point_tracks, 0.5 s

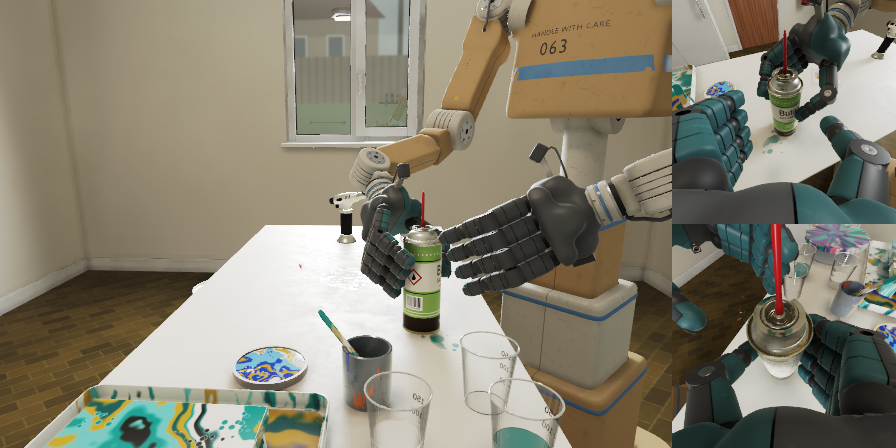R 143 79 811, 27 73 -63, -95 9 -30, 58, tips 0 -48 179, 43 36 183, 14 36 183, -14 36 183, -43 35 183. L 229 41 747, -77 37 51, 48 -19 86, 107, tips 0 68 180, 43 -65 184, 14 -65 184, -14 -65 184, -43 -65 184. Camera 365, -1 -98 -22
0: (392.2, 218.7, 0.887)
1: (435.3, 265.2, 0.823)
2: (395.8, 270.3, 0.799)
3: (0.000, -0.048, 0.179)
4: (0.043, 0.036, 0.183)
5: (0.014, 0.036, 0.183)
6: (-0.014, 0.036, 0.183)
7: (-0.043, 0.035, 0.183)
10: (550.6, 221.2, 0.686)
11: (483.5, 239.6, 0.802)
12: (466.7, 258.6, 0.693)
13: (0.000, 0.068, 0.180)
14: (0.043, -0.065, 0.184)
15: (0.014, -0.065, 0.184)
16: (-0.014, -0.065, 0.184)
17: (-0.043, -0.065, 0.184)

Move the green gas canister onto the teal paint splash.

0: (391.7, 218.7, 0.888)
1: (435.4, 264.9, 0.825)
2: (394.5, 270.3, 0.800)
3: (0.000, -0.049, 0.179)
4: (0.043, 0.038, 0.184)
5: (0.014, 0.038, 0.184)
6: (-0.014, 0.038, 0.184)
7: (-0.043, 0.036, 0.183)
10: (550.5, 221.0, 0.686)
11: (482.7, 240.4, 0.797)
12: (467.5, 257.4, 0.698)
13: (0.000, 0.061, 0.180)
14: (0.043, -0.058, 0.184)
15: (0.014, -0.058, 0.184)
16: (-0.014, -0.058, 0.184)
17: (-0.043, -0.058, 0.184)
